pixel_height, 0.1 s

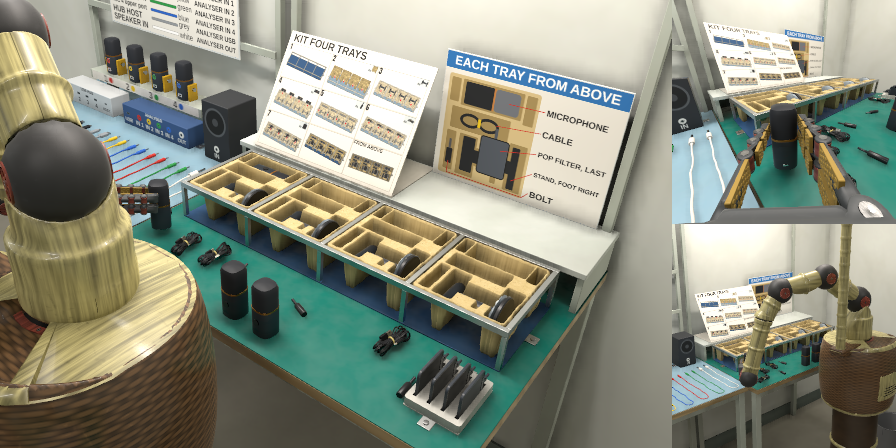R -388 735 1281, 96 12 27, 27 0 -96, 44. Base. Camera 825, 2 52 85, 100 -4 0

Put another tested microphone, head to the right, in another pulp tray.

R147175143498507511491 B500500500
